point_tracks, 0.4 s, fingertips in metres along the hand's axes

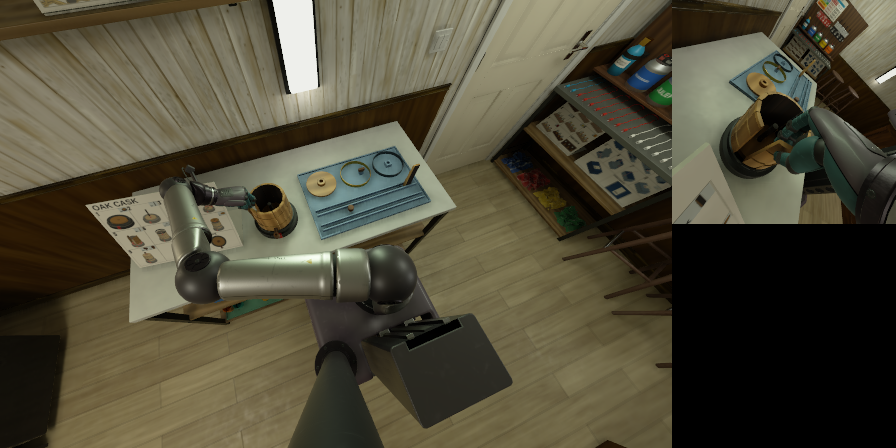R -336 -72 839, 9 39 92, 91 -40 8, 7, tips 15 36 125, 24 56 126, 6 58 126, -10 43 57, -22 42 51. Base. Camera 918, 0 -43 -90
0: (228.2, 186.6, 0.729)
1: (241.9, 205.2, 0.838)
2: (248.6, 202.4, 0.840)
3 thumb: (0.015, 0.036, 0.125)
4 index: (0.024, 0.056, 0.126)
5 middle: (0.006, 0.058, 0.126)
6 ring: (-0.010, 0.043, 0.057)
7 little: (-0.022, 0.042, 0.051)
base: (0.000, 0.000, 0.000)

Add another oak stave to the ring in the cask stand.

0: (228.7, 188.0, 0.734)
1: (242.8, 206.0, 0.843)
2: (247.9, 203.9, 0.845)
3 thumb: (0.017, 0.047, 0.121)
4 index: (0.022, 0.049, 0.123)
5 middle: (0.005, 0.055, 0.124)
7 little: (-0.021, 0.042, 0.051)
